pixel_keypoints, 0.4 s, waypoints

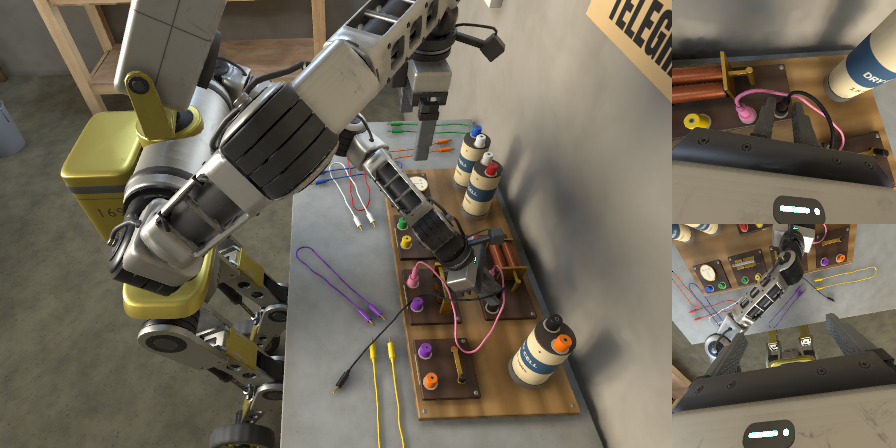R 119 -148 654, 1 66 75, 6 75 -66, 110. L 323 143 880, 68 63 39, -32 72 -62, 24. Base. Camera 845, -2 -66 -75

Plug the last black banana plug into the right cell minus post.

R583354568545412544578491556 L610489482640560485636539495
